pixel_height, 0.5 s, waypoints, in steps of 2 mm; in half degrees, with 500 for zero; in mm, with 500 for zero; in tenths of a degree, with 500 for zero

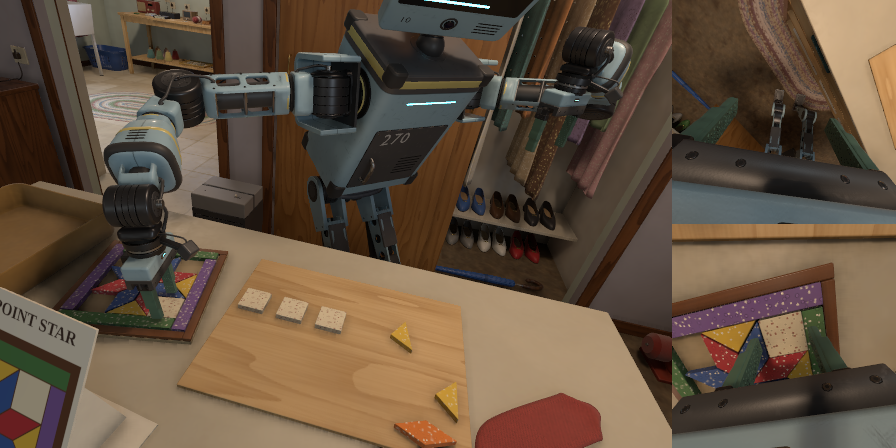R -274 543 539, 10 99 0, -1 0 -100, 59. L 526 250 848, 0 100 0, -85 0 -52, 110. Base. Camera 1362, 6 53 85, 99 -11 0

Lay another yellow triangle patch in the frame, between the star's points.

R239299421499557503491 L546143556 B500500500
